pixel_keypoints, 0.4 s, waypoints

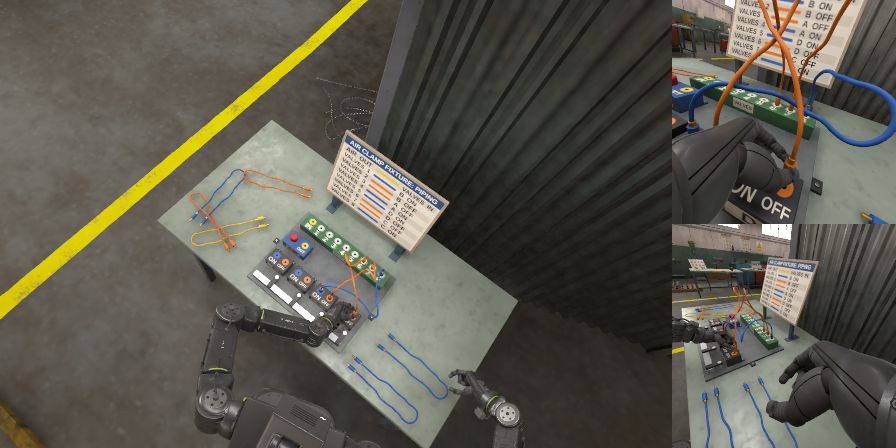R 360 491 1330, -65 28 70, 7 -90 43, 14, tips 12 21 104, 13 58 105, 6 36 63, -9 34 55, -18 33 50. L 64 331 1593, 73 30 62, 3 89 -46, 1, tips 14 -30 104, 13 -51 105, 5 -38 52, -9 -36 47, -18 -35 43. Base. Camera 1652, 10 -42 -90

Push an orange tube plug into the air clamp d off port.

R649732501615740502614728499t500499500i500500500m500500500r500500499l500500499 L493623501516634503516630500t500474488i505526487m500500501r501501501l500500500 B500500500
